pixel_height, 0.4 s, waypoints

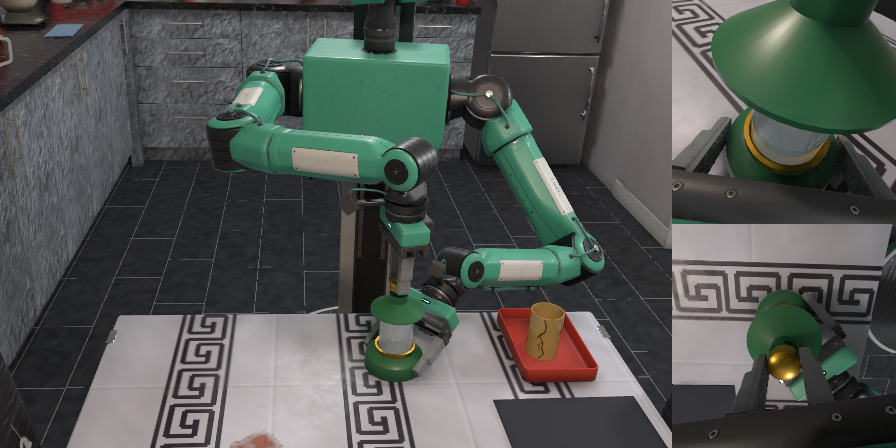R 120 610 1024, -1 100 0, -26 0 97, 30. L 121 758 1024, -60 49 -63, -72 0 69, 101. Base. Camera 779, 1 44 90, 100 -2 0

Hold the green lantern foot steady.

R399281168498597500470 L393353020500500500490 B500500500
